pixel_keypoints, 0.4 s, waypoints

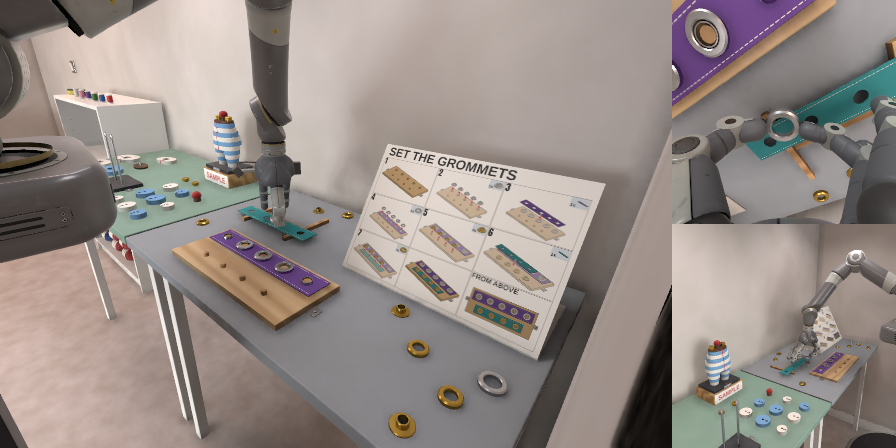R -155 -14 951, -1 91 42, -23 -41 88, 34, tips 0 -31 158, 30 105 171, 0 26 160, -30 106 170. Camera 435, 1 -91 -41

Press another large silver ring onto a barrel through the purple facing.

R401432464403504471407494460t500503499i500500500m500497499r500500500
